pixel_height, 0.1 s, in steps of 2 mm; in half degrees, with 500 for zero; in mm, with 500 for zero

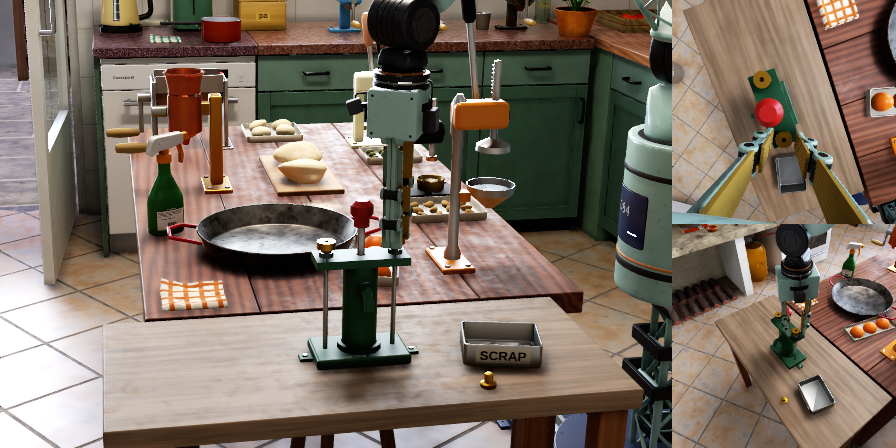R 107 580 1744, 0 100 0, 28 0 96, 42. Camera 1562, 0 31 95, 100 -1 0

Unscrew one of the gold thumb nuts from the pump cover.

R395228491500532500470
